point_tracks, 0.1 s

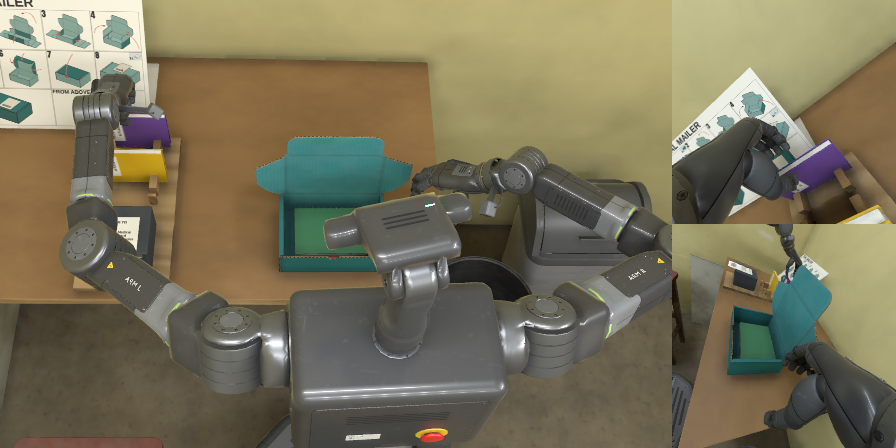R 196 -32 1714, -23 56 80, -85 -52 12, 72, tips 15 3 125, 21 90 126, 4 90 126, -13 91 122, -27 91 109. L -430 -236 1790, -6 33 94, 0 94 -33, 36, tips 15 -21 124, 21 -72 126, 4 -72 125, -12 -72 122, -28 -74 109. Base. Camera 2420, 5 -49 -87
0: (454.7, 169.9, 1.618)
1: (454.5, 218.9, 1.708)
2: (414.1, 194.9, 1.719)
3: (0.015, 0.003, 0.125)
4: (0.021, 0.090, 0.126)
5: (0.004, 0.090, 0.126)
6: (-0.013, 0.091, 0.122)
7: (-0.027, 0.091, 0.109)
10: (115.9, 80.6, 1.677)
11: (125.5, 121.0, 1.781)
12: (127.6, 96.6, 1.799)
13: (0.015, -0.021, 0.124)
14: (0.021, -0.072, 0.126)
15: (0.004, -0.072, 0.125)
16: (-0.012, -0.072, 0.122)
17: (-0.028, -0.074, 0.109)
base: (0.000, 0.000, 0.000)

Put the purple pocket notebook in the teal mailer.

0: (454.7, 169.9, 1.618)
1: (454.4, 218.9, 1.708)
2: (414.0, 194.8, 1.719)
4: (0.021, 0.091, 0.126)
7: (-0.027, 0.092, 0.108)
10: (116.2, 81.8, 1.682)
11: (126.1, 120.2, 1.787)
12: (127.8, 100.2, 1.802)
13: (0.015, -0.026, 0.124)
14: (0.021, -0.065, 0.126)
15: (0.004, -0.067, 0.125)
16: (-0.013, -0.067, 0.122)
17: (-0.028, -0.069, 0.109)
